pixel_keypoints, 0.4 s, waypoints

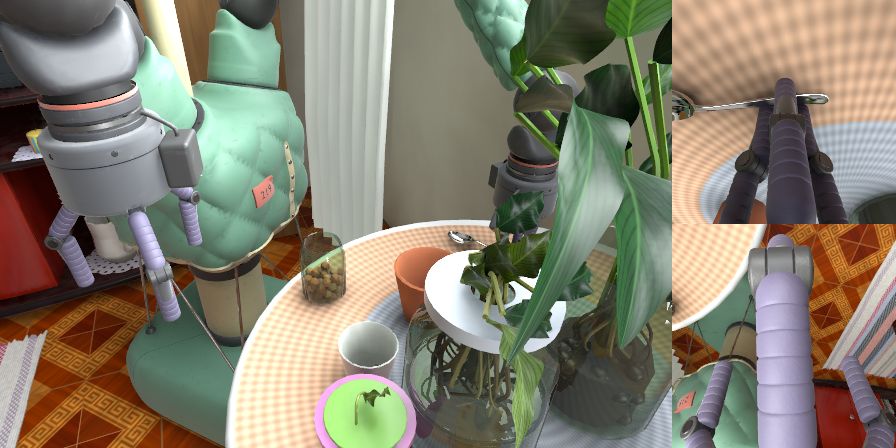R -165 49 403, 3 83 56, -43 51 -74, 102. L 272 49 698, 3 83 55, 99 6 -15, 14. Camera 451, -3 -83 -55

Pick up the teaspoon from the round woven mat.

R276399500363524504259652495 L686426480678531482664529480
